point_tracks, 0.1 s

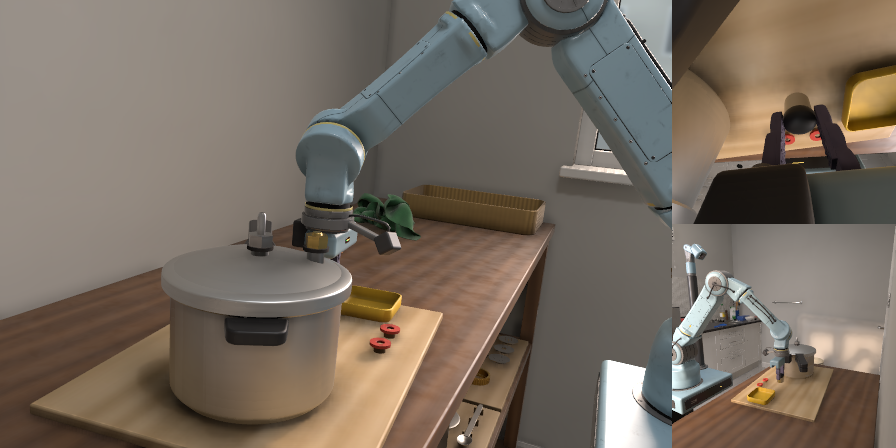R -19 91 816, -8 97 21, 33 -17 93, 31. Camera 335, 8 -97 -21
0: (327.9, 203.0, 0.791)
1: (314.2, 295.1, 0.792)
2: (327.2, 284.9, 0.839)

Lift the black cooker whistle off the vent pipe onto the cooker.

0: (328.0, 217.2, 0.795)
1: (314.5, 308.0, 0.800)
2: (326.0, 298.2, 0.841)
